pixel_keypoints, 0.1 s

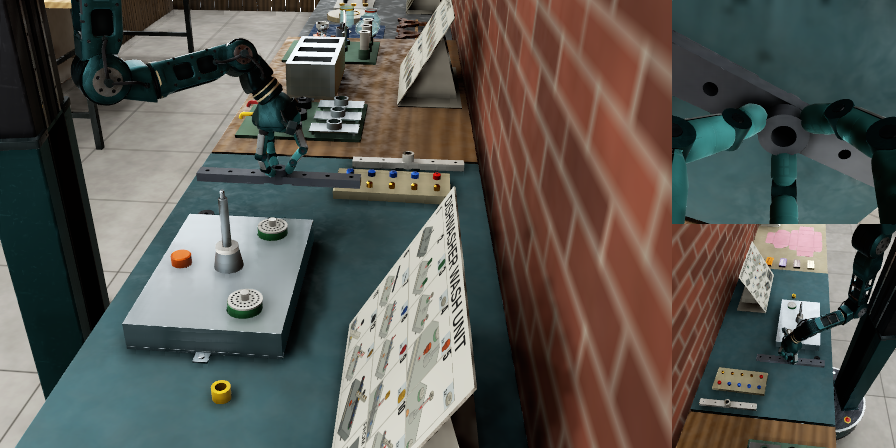R -122 -121 1459, 0 87 49, -99 -5 9, 27, tips 0 -22 152, 18 11 152, -19 11 152. Base. Camera 1504, 0 -87 -49

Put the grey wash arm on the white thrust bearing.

R441329496451411495436410495t500529482i464479472m536479472 B500500500
